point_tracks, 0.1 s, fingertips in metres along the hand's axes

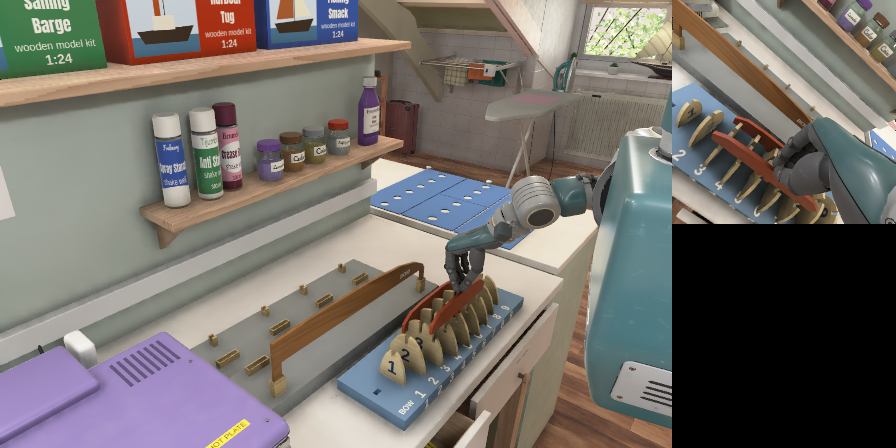R 247 121 986, -2 92 39, -82 -25 52, 0, tips 15 42 123, 21 52 125, 4 50 125, -12 51 121, -28 53 109. Base. Camera 686, 0 -91 -42
0: (467.6, 228.5, 0.939)
1: (464.6, 285.5, 0.981)
2: (455.0, 282.3, 0.992)
3 thumb: (0.015, 0.042, 0.123)
4 index: (0.021, 0.052, 0.125)
5 middle: (0.004, 0.050, 0.125)
6 ring: (-0.012, 0.051, 0.121)
7 little: (-0.028, 0.053, 0.109)
base: (0.000, 0.000, 0.000)

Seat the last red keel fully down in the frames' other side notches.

0: (467.7, 229.1, 0.939)
1: (464.7, 286.1, 0.981)
2: (455.1, 282.9, 0.991)
3 thumb: (0.015, 0.045, 0.123)
4 index: (0.021, 0.049, 0.124)
